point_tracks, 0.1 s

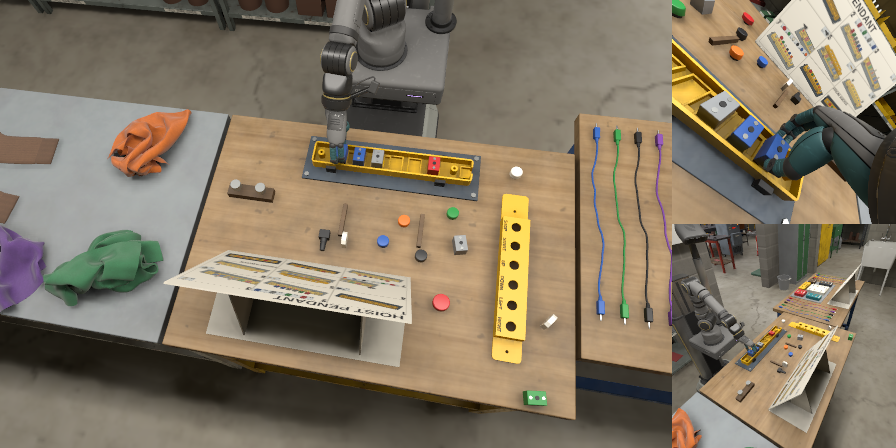R 12 -173 1133, 8 38 92, -21 91 -36, 30, tips 14 17 104, 20 60 105, 6 60 105. Base. Camera 1035, -7 -38 -92
0: (336.0, 120.3, 1.022)
1: (342.0, 140.4, 1.142)
2: (337.7, 158.7, 1.124)
3: (0.014, 0.017, 0.104)
4: (0.020, 0.060, 0.105)
5: (0.006, 0.060, 0.105)
base: (0.000, 0.000, 0.000)

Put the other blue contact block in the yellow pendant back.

0: (335.7, 121.6, 1.026)
1: (341.3, 144.0, 1.144)
2: (338.2, 156.9, 1.131)
3: (0.016, 0.041, 0.097)
4: (0.019, 0.048, 0.102)
5: (0.005, 0.049, 0.102)
